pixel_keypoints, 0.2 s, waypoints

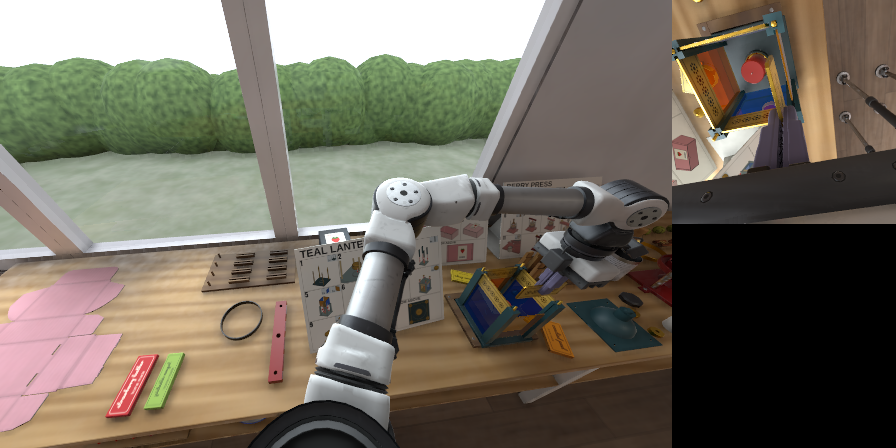R 468 143 504, 0 78 63, 12 62 -77, 2. Base. Head -7 39. Camera 674, 0 -78 -63

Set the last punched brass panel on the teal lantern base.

R744553524706601516712609526 B500500500 E499500
